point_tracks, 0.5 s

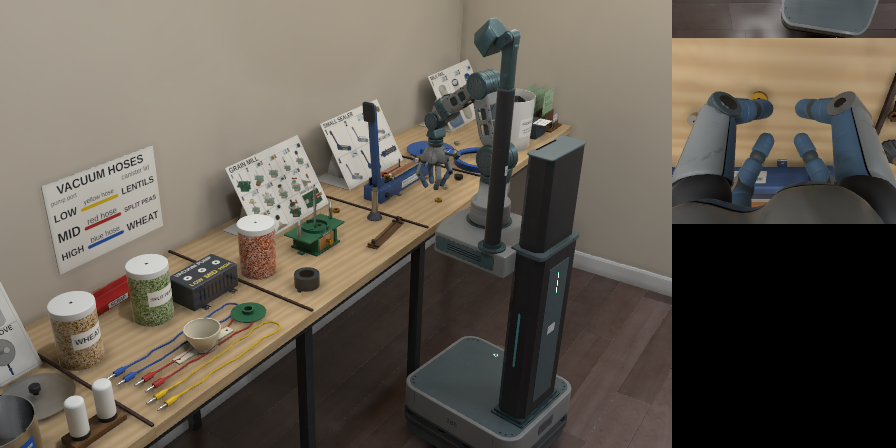R 389 -163 2953, 2 90 44, -99 8 -12, 43, tips 0 -31 158, 31 0 158, 0 31 158, -31 0 158. Base. Camera 1280, -1 -89 -45
0: (434.1, 153.5, 2.900)
1: (440.7, 181.3, 2.957)
2: (425.2, 182.5, 2.949)
3: (0.000, -0.031, 0.158)
4: (0.031, 0.000, 0.158)
5: (0.000, 0.031, 0.158)
6: (-0.031, 0.000, 0.158)
base: (0.000, 0.000, 0.000)

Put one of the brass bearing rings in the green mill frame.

0: (439.8, 150.9, 2.931)
1: (446.3, 178.4, 2.989)
2: (431.0, 179.6, 2.981)
5: (0.000, 0.032, 0.158)
